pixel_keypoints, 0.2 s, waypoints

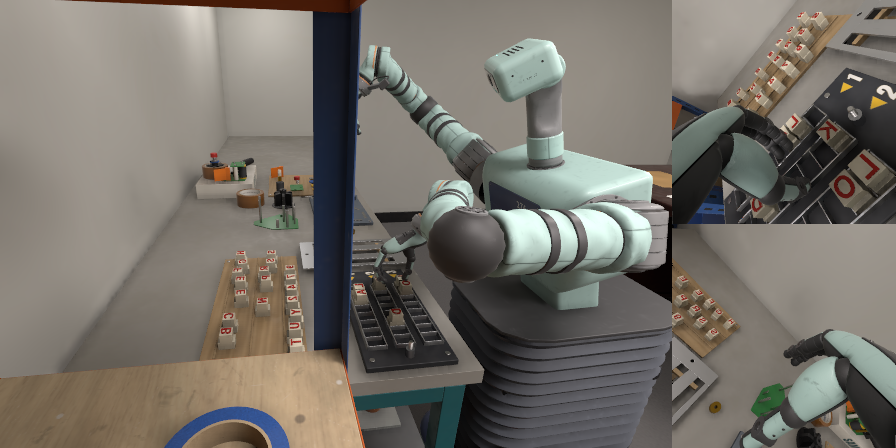R 13 -252 1023, -2 93 37, -99 4 -14, 81, tips 13 -10 103, 18 89 104, 3 90 105. L 125 112 807, -2 92 38, 99 -2 10, 33, tips 13 -16 104, 18 -62 105, 3 -63 105. Base. Camera 470, 2 -93 -37

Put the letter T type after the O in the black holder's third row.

R505291498522361499485361499 L541512446552591450522592449t500501500i500500500m500500500 B501499500
